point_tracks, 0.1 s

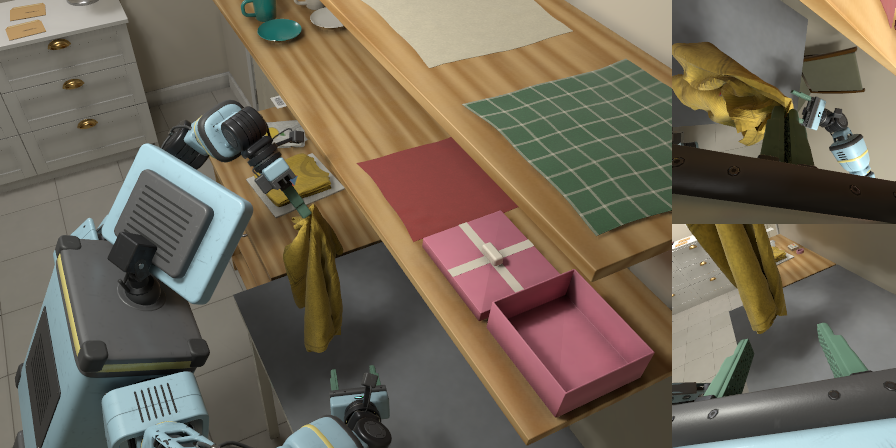R 36 312 1347, -9 -39 92, 99 -10 6, 70. L -66 -26 1351, 57 80 19, 21 8 -98, 3. Base. Camera 1449, -2 -71 -71
0: (359.9, 411.5, 1.237)
1: (331.0, 376.0, 1.344)
2: (373.9, 371.2, 1.349)
10: (268.9, 163.4, 1.328)
11: (304.0, 210.7, 1.339)
12: (302.3, 210.0, 1.362)
base: (0.000, 0.000, 0.000)

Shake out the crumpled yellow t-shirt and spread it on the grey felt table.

0: (359.8, 411.5, 1.237)
1: (330.9, 375.9, 1.344)
2: (373.9, 371.2, 1.349)
10: (270.5, 164.7, 1.328)
11: (304.3, 213.0, 1.341)
12: (301.3, 212.9, 1.363)
